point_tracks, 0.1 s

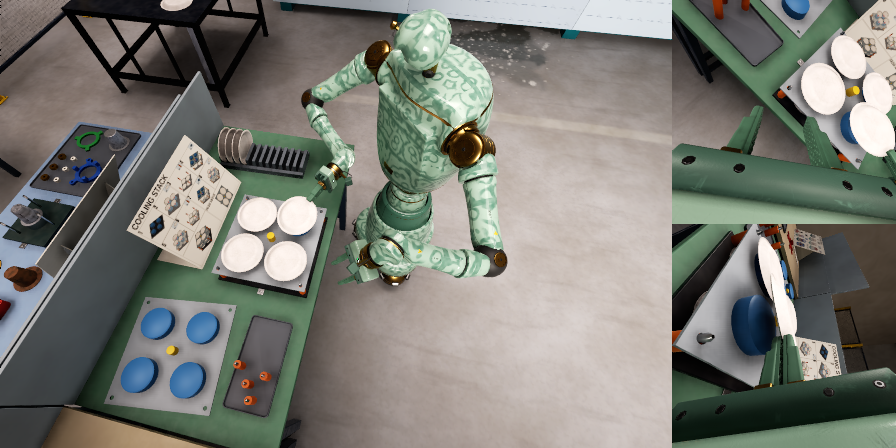R -95 -93 1175, -62 77 -17, -15 -33 -93, 1. L 10 142 934, -63 41 66, -32 -91 26, 50. Base. Camera 1127, -2 -49 -87
0: (329.6, 174.1, 1.196)
1: (310.1, 199.2, 1.185)
2: (308.8, 196.9, 1.165)
10: (366.8, 257.5, 0.855)
11: (334.6, 259.8, 0.943)
12: (342.3, 282.5, 0.925)
base: (0.000, 0.000, 0.000)

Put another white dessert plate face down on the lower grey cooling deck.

0: (329.5, 175.1, 1.200)
1: (310.2, 200.0, 1.189)
2: (308.9, 197.8, 1.171)
10: (366.8, 257.4, 0.855)
11: (334.6, 259.8, 0.943)
12: (342.3, 282.5, 0.925)
